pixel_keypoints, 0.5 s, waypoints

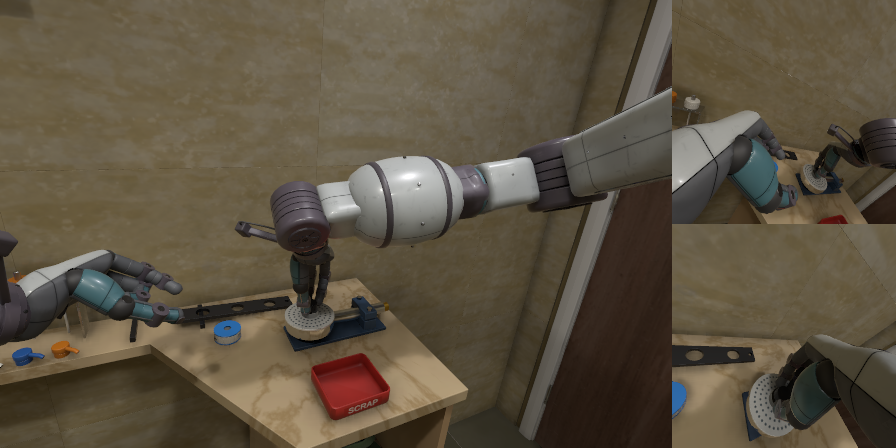R -53 158 711, -6 94 34, 31 -31 90, 19, tips 22 38 153, 33 77 155, 9 78 154. L -238 108 495, 75 38 54, 41 37 -83, 29, tips 21 -24 153, 22 -92 154, 8 -54 93. Base. Camera 476, 6 -94 -33

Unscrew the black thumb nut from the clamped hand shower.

R476532500477616512472609487t502521493i498488496m500490496 L237573499334627495334596503t500501500i500501500m500500500 B500500500
